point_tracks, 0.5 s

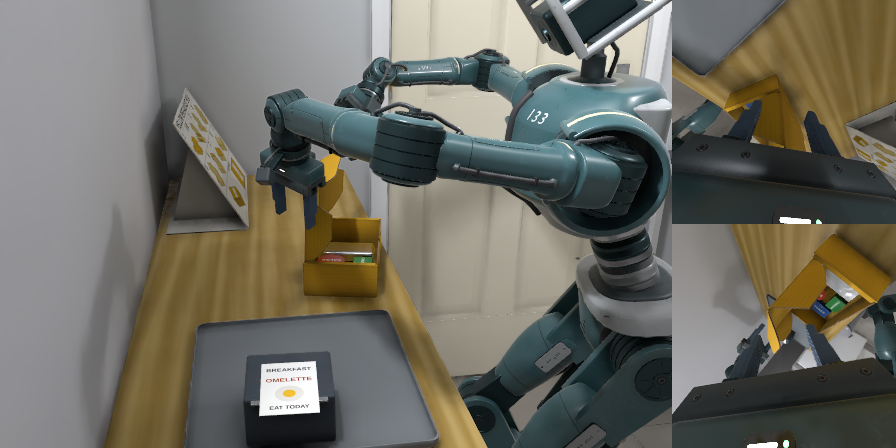R 16 -169 1466, -39 81 -43, 66 58 48, 60. L -73 -18 1236, 2 79 62, -77 -38 51, 60. Base. Camera 1425, -1 -93 -38
0: (363.8, 102.3, 1.518)
1: (330.3, 131.7, 1.447)
2: (354.7, 155.4, 1.485)
10: (290.4, 156.3, 1.162)
11: (278.1, 204.6, 1.257)
12: (311.1, 221.4, 1.216)
base: (0.000, 0.000, 0.000)

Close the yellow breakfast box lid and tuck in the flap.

0: (322.3, 99.0, 1.481)
1: (303.6, 154.0, 1.469)
2: (335.3, 156.0, 1.511)
10: (290.1, 156.7, 1.162)
11: (277.9, 204.9, 1.257)
12: (311.0, 221.8, 1.215)
